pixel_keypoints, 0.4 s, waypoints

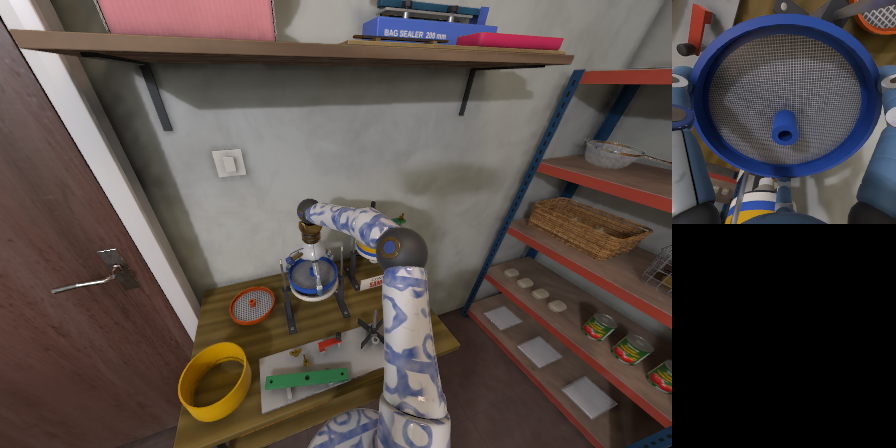R -80 175 805, -1 85 53, -31 -50 81, 142, tips 0 -92 141, 81 47 139, -80 46 140. Base. Camera 1621, 0 -85 -53

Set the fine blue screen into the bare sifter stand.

R475535503482599503472552503t501514506i483489509m516492508 B500500500
